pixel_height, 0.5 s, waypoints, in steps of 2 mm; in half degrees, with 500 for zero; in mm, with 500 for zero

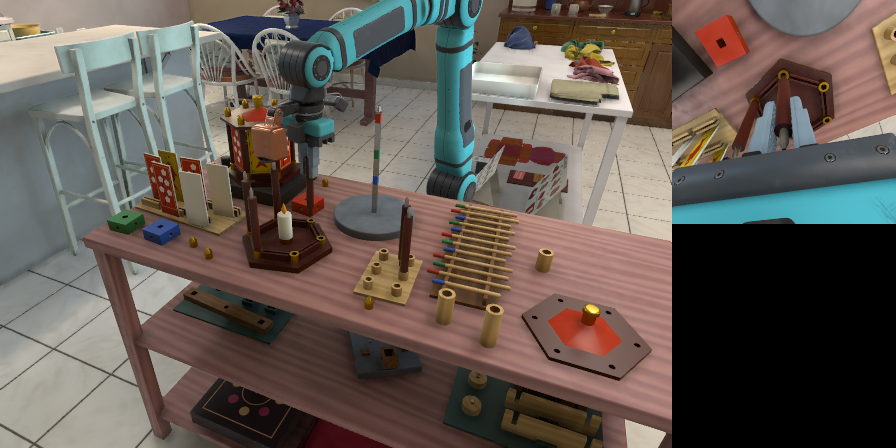R -60 414 924, 0 100 0, 73 0 -68, 16. Camera 1336, 0 51 86, 100 0 0

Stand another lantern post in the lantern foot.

R308176453500500500484
